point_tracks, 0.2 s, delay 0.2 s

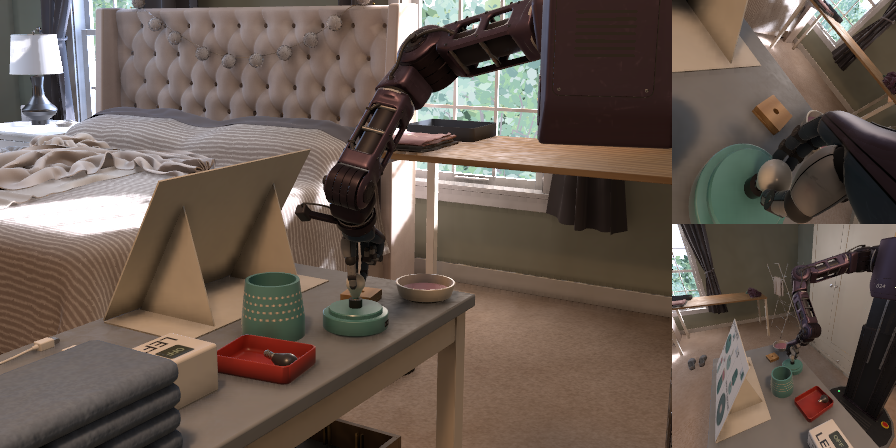R 33 92 1527, 0 97 22, 25 -22 94, 25, tips 12 20 104, 20 59 105, 4 58 105, -9 36 47, -18 35 43. Base. Camera 516, -1 -98 -22
0: (354.7, 208.2, 1.500)
1: (351.6, 281.7, 1.505)
2: (357.7, 274.3, 1.548)
3: (0.012, 0.020, 0.104)
4: (0.020, 0.059, 0.105)
5: (0.004, 0.058, 0.105)
6: (-0.009, 0.036, 0.047)
7: (-0.018, 0.035, 0.043)
base: (0.000, 0.000, 0.000)

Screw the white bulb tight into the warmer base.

0: (353.8, 209.9, 1.500)
1: (349.4, 284.8, 1.498)
2: (358.7, 274.7, 1.556)
3: (0.013, 0.012, 0.104)
4: (0.020, 0.067, 0.105)
5: (0.005, 0.067, 0.105)
6: (-0.009, 0.035, 0.050)
7: (-0.018, 0.034, 0.045)
